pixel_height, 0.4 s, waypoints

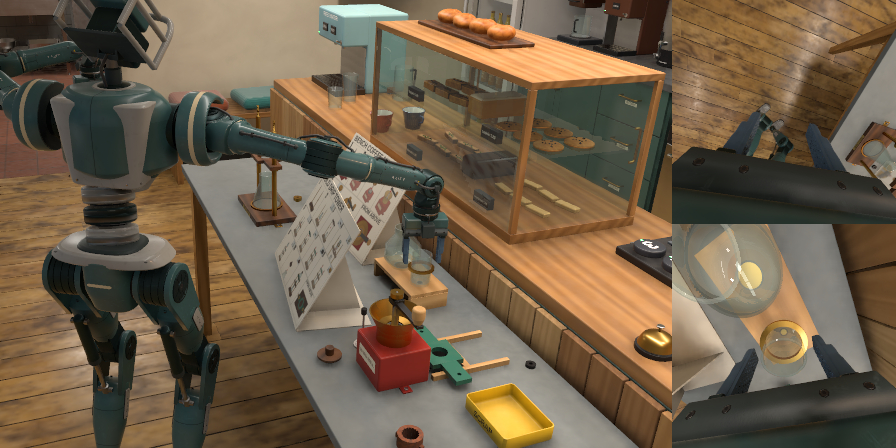R 250 858 1678, 0 100 -1, 99 0 11, 76. L -726 645 2187, 0 100 1, 89 0 46, 65. Base. Camera 982, 1 42 91, 100 -3 0

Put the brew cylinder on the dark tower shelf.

R421257124500500500482 B500500500
